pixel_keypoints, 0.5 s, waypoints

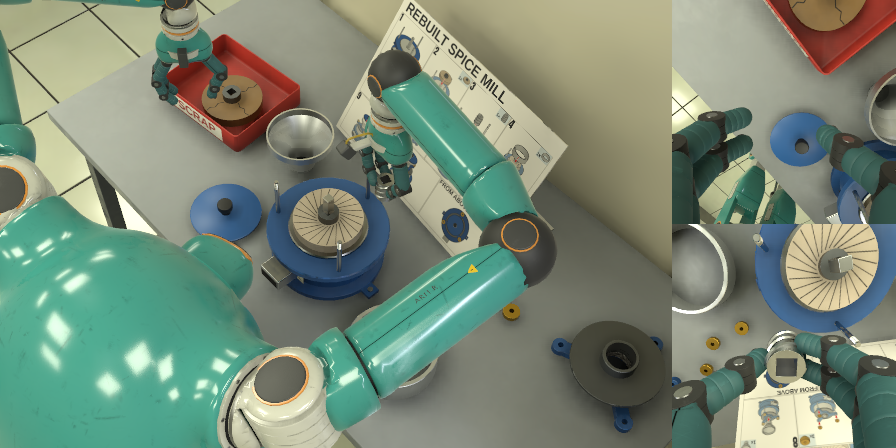R 77 -64 1438, -1 57 82, -48 -72 50, 18, tips 0 -18 145, 12 16 146, -12 17 147. L -248 -227 1591, -1 57 82, 100 -5 5, 49, tips 0 34 145, 12 -32 147, -12 -32 146. Base. Camera 1382, 1 -57 -82

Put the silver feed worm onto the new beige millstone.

R494353522498434523488422517t500514495i500489496m500488496 L347226500377301500334302500t500500500i500500499m500500500 B500500500
